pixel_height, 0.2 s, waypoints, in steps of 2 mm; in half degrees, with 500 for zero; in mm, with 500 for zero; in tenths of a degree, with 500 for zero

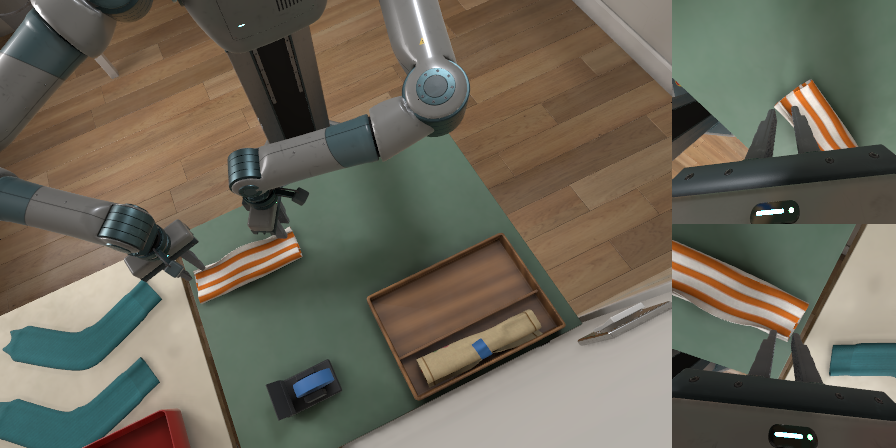R -427 871 260, 0 100 0, -77 0 -63, 26. L -222 871 357, 0 100 0, -9 0 -100, 26. Base. Camera 1702, -10 92 38, 99 11 0

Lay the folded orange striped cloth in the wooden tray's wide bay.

R192271417500425500503 L284228416500527500500 B501500500
